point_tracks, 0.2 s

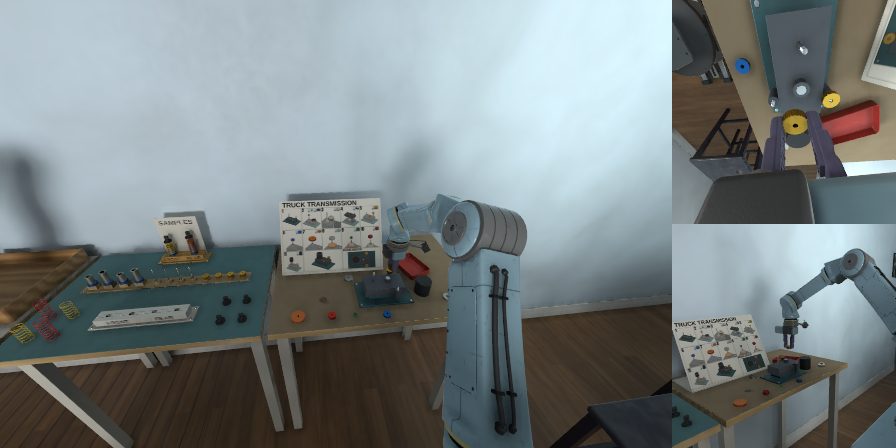R 196 148 820, 0 86 51, -22 -50 84, 23. Camera 1488, 0 -86 -51
0: (397.5, 237.4, 0.759)
1: (395.6, 271.1, 0.802)
2: (390.3, 262.9, 0.838)

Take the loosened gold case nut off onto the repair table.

0: (389.2, 234.2, 0.776)
1: (385.1, 265.1, 0.829)
2: (385.4, 261.5, 0.846)
